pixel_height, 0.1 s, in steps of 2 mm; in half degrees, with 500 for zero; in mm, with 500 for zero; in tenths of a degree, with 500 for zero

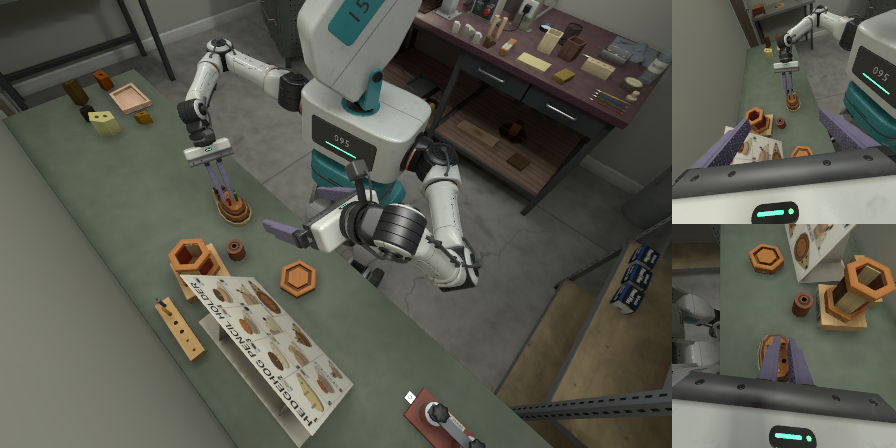R -287 822 619, 29 82 -50, -87 0 -50, 15. L -40 523 368, -59 60 54, 72 10 69, 128. Base. Camera 1789, 6 84 54, 100 -7 0

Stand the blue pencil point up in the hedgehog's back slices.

R223190497500500500500 L297208633 B500500500
